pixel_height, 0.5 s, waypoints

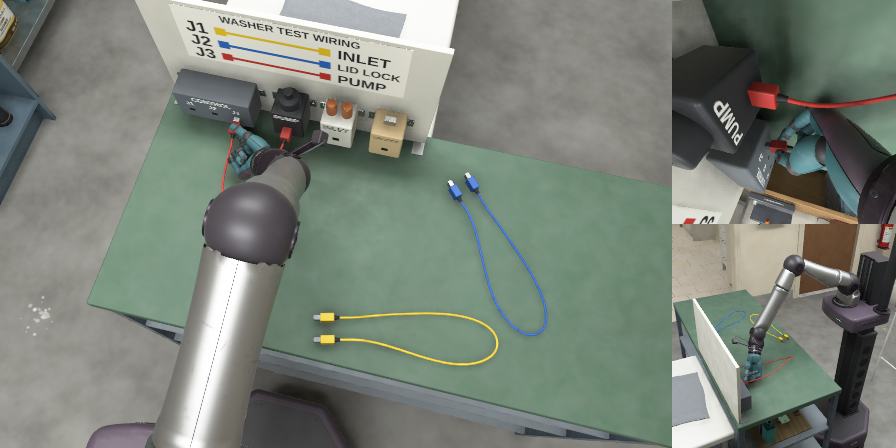R -202 939 555, -65 4 76, 1 100 -5, 1, tips 13 36 124, 18 59 126, 7 45 63, -10 43 56, -22 42 51. Base. Camera 987, 0 94 35, 100 0 0

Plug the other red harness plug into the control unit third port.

R238119060480501502499t507536480i507460476m500500499r500500500l501500501 B500500500
